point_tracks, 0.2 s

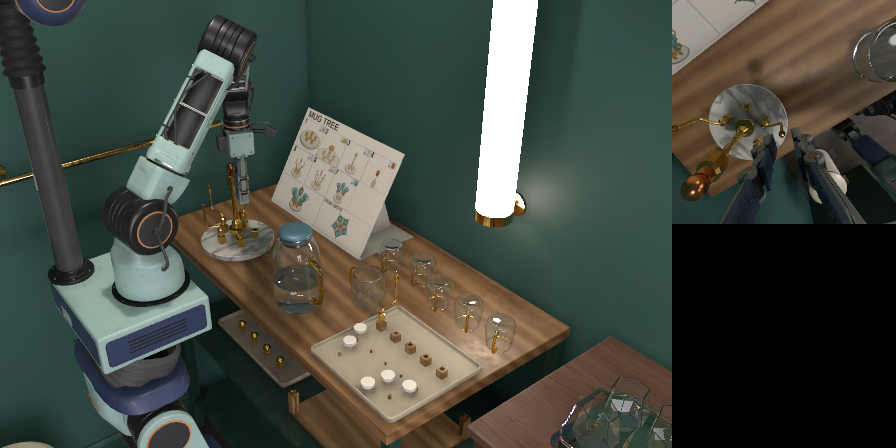R -237 -78 1910, 0 86 50, 32 48 -82, 24. Base. Camera 1894, -2 -86 -51
0: (237.6, 148.7, 1.849)
1: (239.0, 188.3, 1.928)
2: (242.8, 196.0, 1.892)
base: (0.000, 0.000, 0.000)

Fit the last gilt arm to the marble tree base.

0: (250.0, 139.5, 1.809)
1: (250.1, 180.6, 1.886)
2: (255.2, 188.1, 1.851)
